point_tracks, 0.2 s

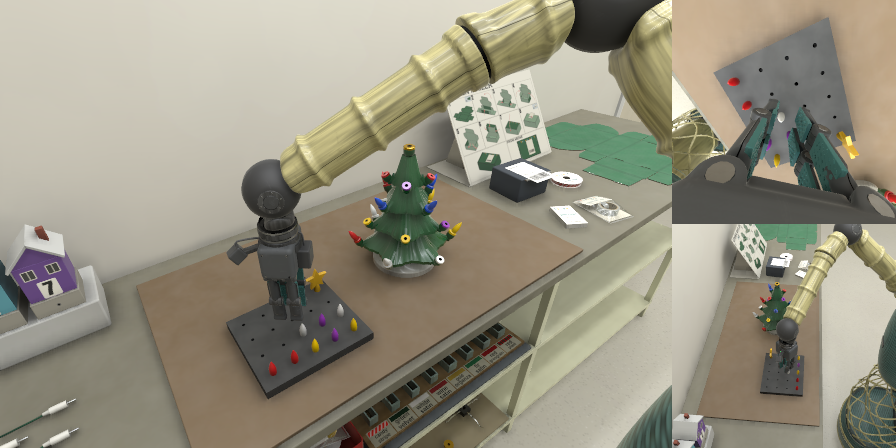R -82 142 712, 5 84 54, 11 -55 83, 25. Base. Camera 1466, -5 -84 -54
0: (280.5, 248.6, 0.646)
1: (286.5, 311.9, 0.693)
2: (291.6, 294.0, 0.730)
base: (0.000, 0.000, 0.000)

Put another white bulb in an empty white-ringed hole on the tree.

0: (283.1, 264.0, 0.663)
1: (288.9, 324.8, 0.710)
2: (293.8, 306.7, 0.747)
